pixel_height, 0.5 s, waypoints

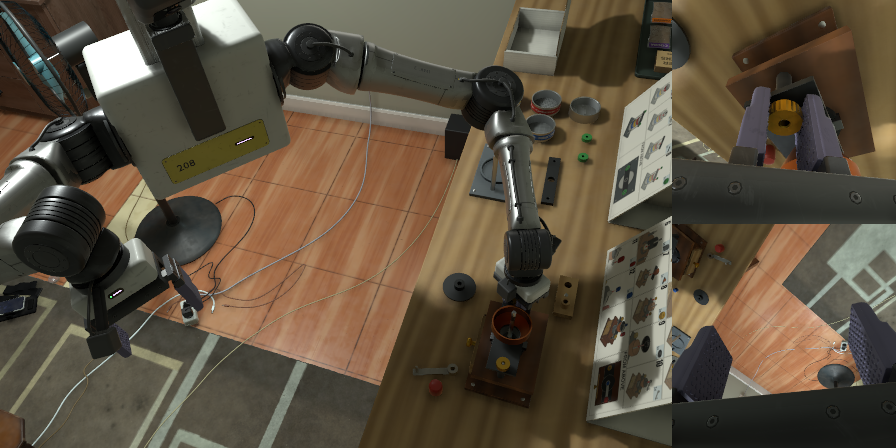R -311 614 361, 25 96 -9, -87 18 -45, 94. L 221 1066 611, 0 100 0, 54 -1 -84, 24. Camera 1202, -11 78 62, 99 14 0

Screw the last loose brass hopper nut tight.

R156317587 L517298135500635500476
